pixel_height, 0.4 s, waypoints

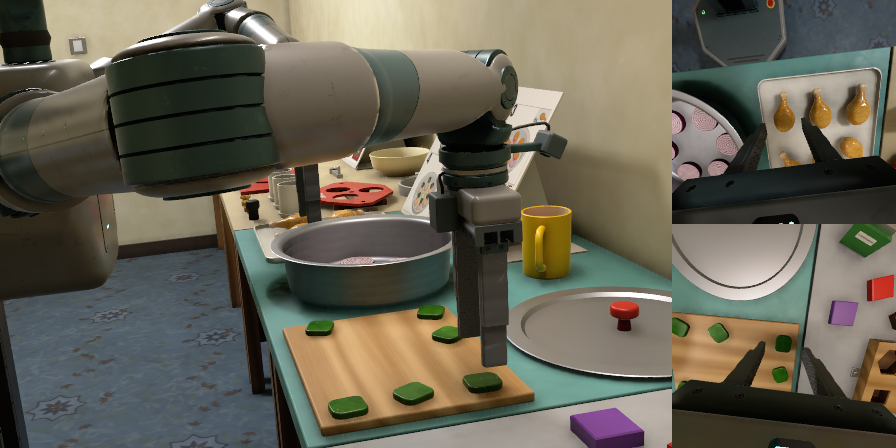R 127 325 779, 0 100 0, 15 0 -99, 69. L -70 319 1391, 0 100 0, -23 0 97, 64. Base. Camera 391, -2 24 97, 100 7 0

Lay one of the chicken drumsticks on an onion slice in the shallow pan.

R480338065500500500483 L309213071500481500500 B500500500
